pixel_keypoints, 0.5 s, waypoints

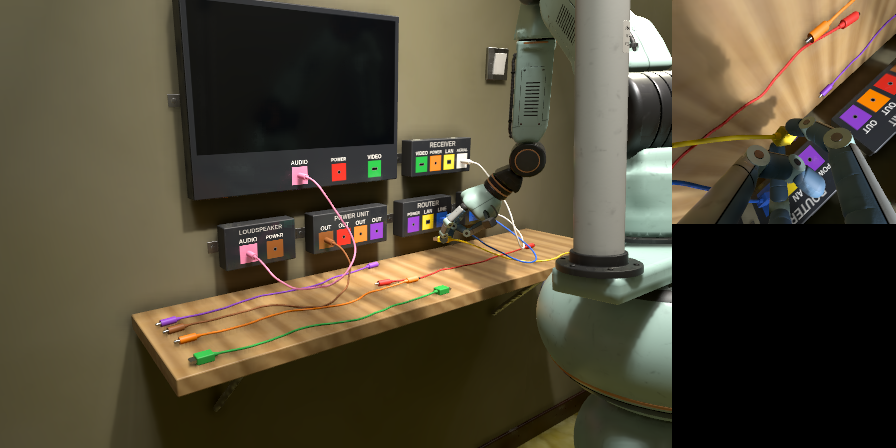R 263 30 1179, -57 68 46, -67 -71 22, 23, tips 0 28 102, 16 1 146, -14 -1 144. Base. Camera 1171, -1 -98 -22

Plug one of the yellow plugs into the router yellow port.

R643456512616512530609499531t500500500i480497490m520497489 B500500500
